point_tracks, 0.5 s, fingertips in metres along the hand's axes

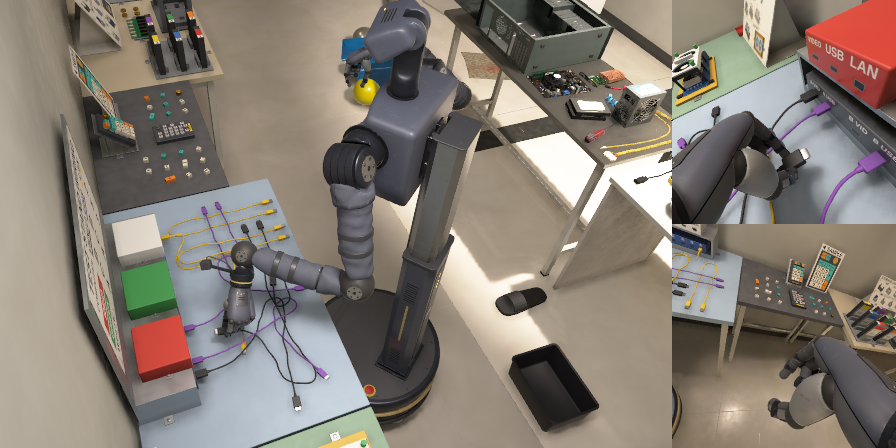R 70 -490 1981, -6 80 59, -100 -9 1, 16, tips 15 25 125, 15 69 126, 7 43 74, -10 40 66, -22 39 60. L -303 289 1567, -38 69 62, -27 -72 63, 5, tips 16 -33 124, 15 -62 126, 7 -45 62, -10 -43 56, -22 -42 51. Base. Camera 1423, 5 -67 -74
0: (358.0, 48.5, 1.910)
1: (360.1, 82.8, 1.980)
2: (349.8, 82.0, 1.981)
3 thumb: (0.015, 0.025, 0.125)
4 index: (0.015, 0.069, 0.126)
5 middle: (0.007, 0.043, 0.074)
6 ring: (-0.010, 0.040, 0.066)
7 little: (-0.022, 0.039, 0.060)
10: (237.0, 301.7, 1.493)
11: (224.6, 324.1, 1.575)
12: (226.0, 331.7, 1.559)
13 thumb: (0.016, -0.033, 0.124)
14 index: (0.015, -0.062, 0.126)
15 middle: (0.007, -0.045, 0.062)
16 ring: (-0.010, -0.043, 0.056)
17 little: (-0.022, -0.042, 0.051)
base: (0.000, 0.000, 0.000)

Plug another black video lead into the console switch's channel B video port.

0: (357.9, 48.5, 1.910)
1: (360.0, 82.8, 1.981)
2: (349.9, 82.0, 1.981)
3 thumb: (0.015, 0.025, 0.124)
7 little: (-0.021, 0.039, 0.059)
10: (219.5, 305.4, 1.493)
11: (208.4, 330.6, 1.569)
12: (210.0, 336.4, 1.557)
13 thumb: (0.020, -0.061, 0.113)
14 index: (0.020, -0.033, 0.113)
15 middle: (0.007, -0.045, 0.063)
17 little: (-0.021, -0.041, 0.052)
